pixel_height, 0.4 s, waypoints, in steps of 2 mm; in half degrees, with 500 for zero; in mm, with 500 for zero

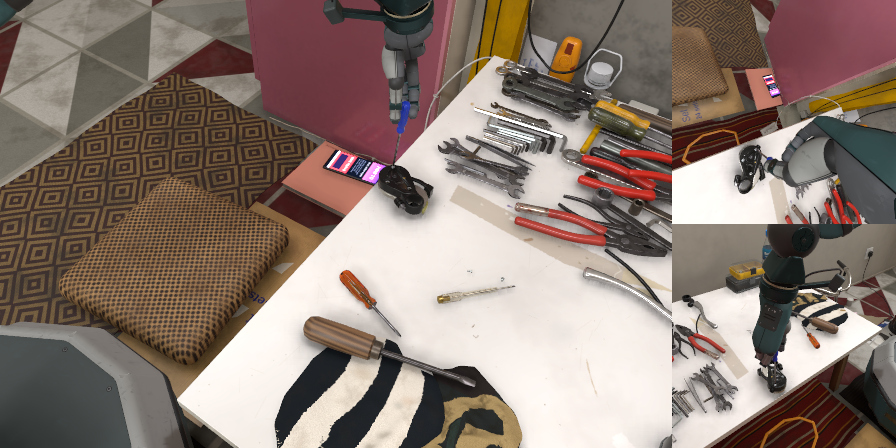R 97 542 663, 9 86 -50, 18 47 86, 0, tips 28 42 124, 18 60 107, 4 48 120. Camera 1086, 0 76 64, 100 0 0

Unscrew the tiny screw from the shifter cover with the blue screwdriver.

R400109271494461494500t495503499i500500500m500499499
